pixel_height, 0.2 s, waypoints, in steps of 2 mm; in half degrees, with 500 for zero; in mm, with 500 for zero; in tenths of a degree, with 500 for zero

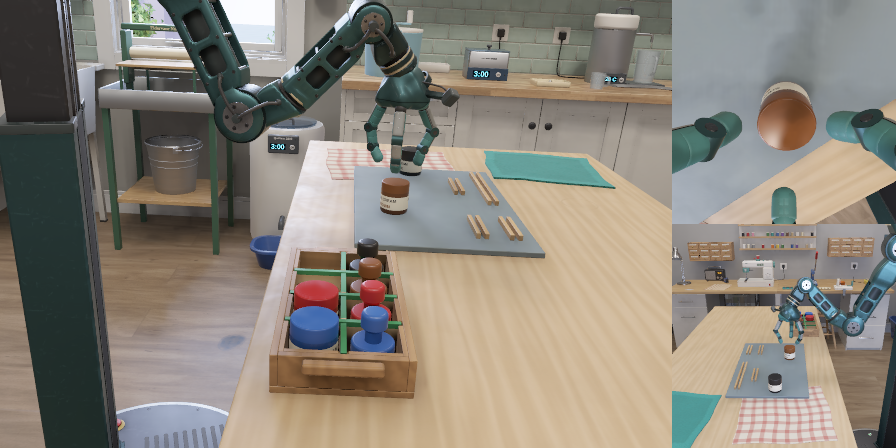R 120 263 1033, -1 100 0, -94 -1 -35, 64, tips 0 -40 153, 35 20 153, -35 20 152. Base. Camera 1251, 2 35 93, 100 -4 0

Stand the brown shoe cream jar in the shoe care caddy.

R396159492500500499501t500500500i500500500m500500500
